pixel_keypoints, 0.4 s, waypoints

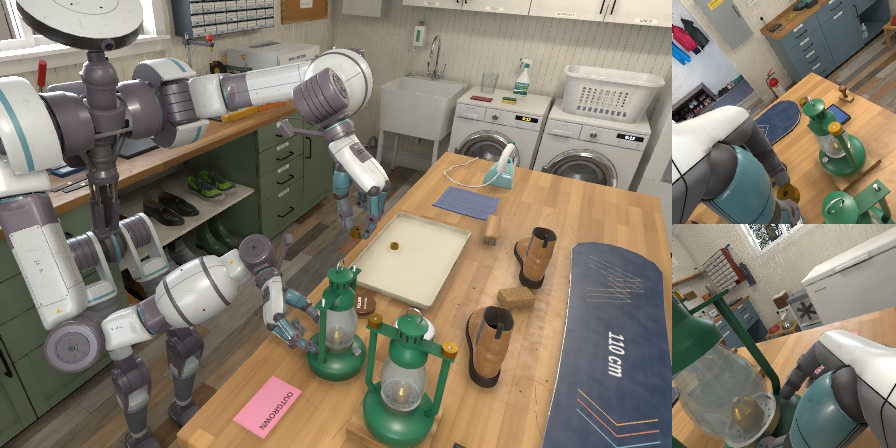R -43 250 995, 80 60 0, -35 46 -82, 32, tips 28 22 153, 26 95 155, 9 54 91. L 42 4 863, -4 86 51, -80 -33 50, 8, tips 21 -38 153, 24 -78 155, 9 -56 78. Base. Camera 772, 4 -86 -50

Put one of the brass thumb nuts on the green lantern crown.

R438624504485660509475686504t493499500i496500500m500500500 L498431415491519420501524426t503486496i502514496m500500500
